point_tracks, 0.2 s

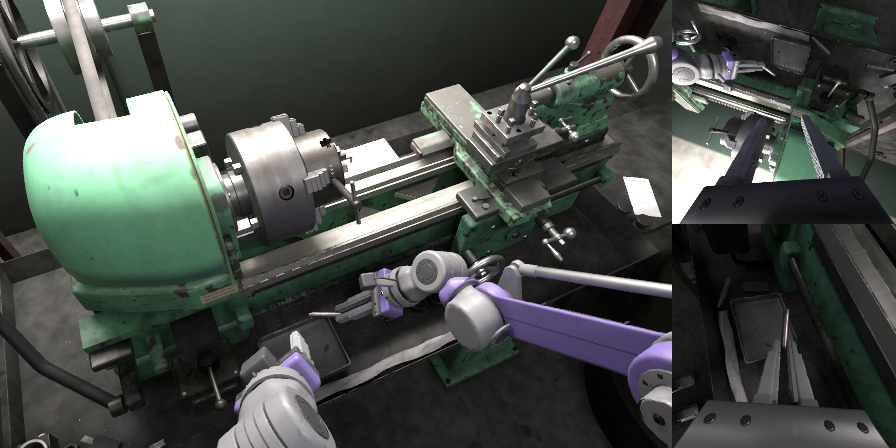R 13 172 969, -65 40 64, -3 -87 50, 9. L -72 165 625, -11 -3 99, -77 64 -7, 50. Camera 992, 2 -61 -79
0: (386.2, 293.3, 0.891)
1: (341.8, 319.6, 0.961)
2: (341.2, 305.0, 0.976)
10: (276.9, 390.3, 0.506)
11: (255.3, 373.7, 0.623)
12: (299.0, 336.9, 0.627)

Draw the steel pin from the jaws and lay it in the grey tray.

0: (367.7, 313.2, 0.904)
1: (327.4, 337.3, 0.978)
2: (327.8, 327.6, 0.989)
10: (276.9, 390.6, 0.506)
11: (255.3, 373.8, 0.622)
12: (299.0, 337.1, 0.627)
